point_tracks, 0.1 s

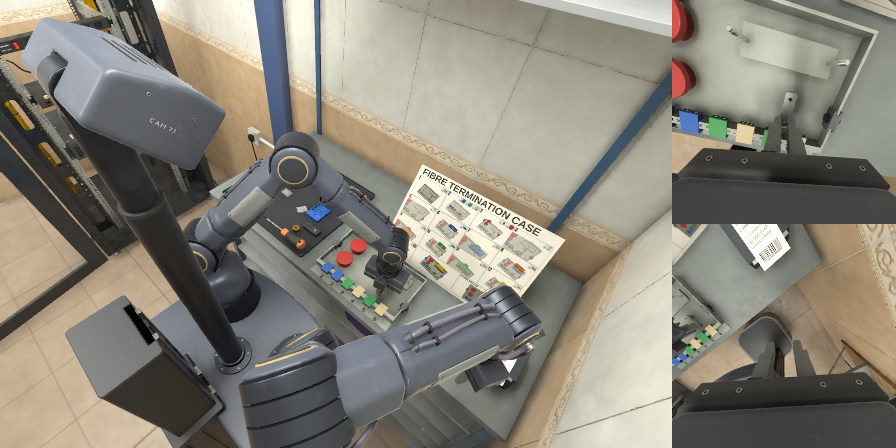R 230 275 630, -2 65 76, 28 73 -62, 26. L 134 196 967, -3 65 76, 84 43 -34, 7. Base. Camera 902, 2 -65 -76
0: (478.1, 344.4, 0.539)
1: (450.1, 356.2, 0.644)
2: (462.3, 380.5, 0.615)
10: (386.8, 267.8, 0.875)
11: (385.0, 292.6, 0.962)
12: (376.7, 288.0, 0.971)
base: (0.000, 0.000, 0.000)

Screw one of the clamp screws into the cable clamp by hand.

0: (478.0, 344.4, 0.539)
1: (450.1, 356.3, 0.644)
2: (462.2, 380.5, 0.616)
10: (387.0, 267.7, 0.876)
11: (382.7, 293.0, 0.962)
12: (378.7, 287.7, 0.973)
base: (0.000, 0.000, 0.001)
